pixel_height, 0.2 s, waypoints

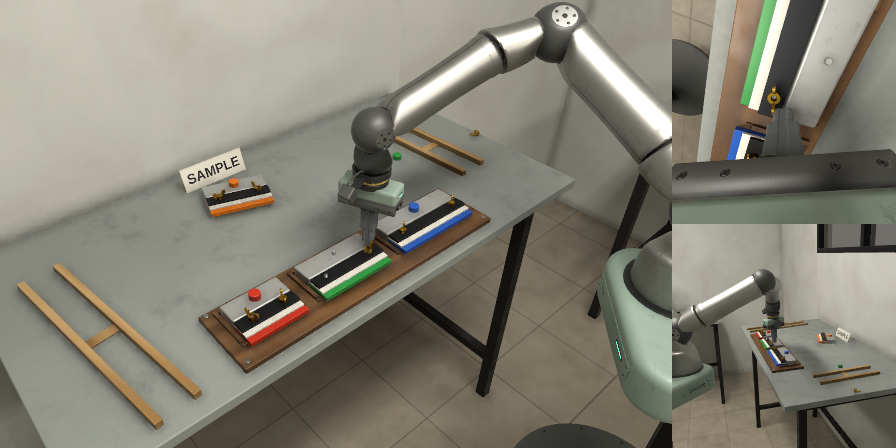R 62 704 884, -1 100 0, -90 0 43, 0. Camera 768, 0 61 79, 100 0 0

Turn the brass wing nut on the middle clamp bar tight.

R379238064500504499500
